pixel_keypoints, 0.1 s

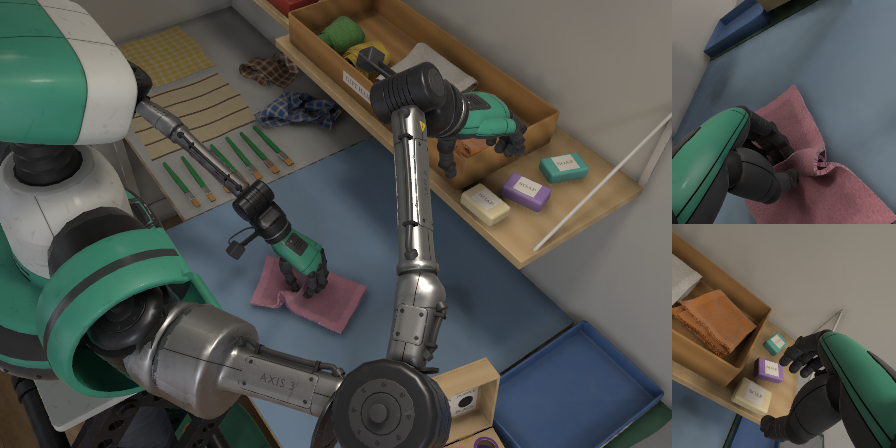R 186 -94 874, 17 57 81, 81 -54 21, 61, tips 15 9 124, 21 85 125, 4 85 125, -13 86 121, -28 88 109. L -71 132 1314, -2 67 74, -90 -33 27, 13, tips 15 -34 124, 21 -62 125, 4 -62 125, -12 -60 121, -27 -62 110. Base. Camera 1092, 1 -67 -75

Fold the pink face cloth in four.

R635299500611420500658372501t500501500i499500500m501500500r500499500l500500500 L464539500456588501475600499t500508500i500496500m500496500r500493500l500493500 B500500500
